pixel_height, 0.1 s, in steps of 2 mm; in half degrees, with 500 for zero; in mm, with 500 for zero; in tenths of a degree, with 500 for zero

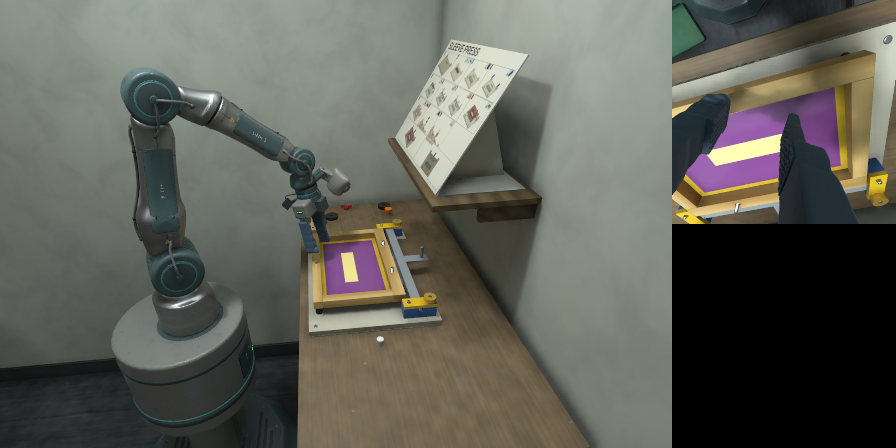R -71 592 1002, 21 98 0, 46 -10 88, 52. Base. Camera 1491, -3 48 88, 100 6 0

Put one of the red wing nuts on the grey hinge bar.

R323231450502463493500 B500500500
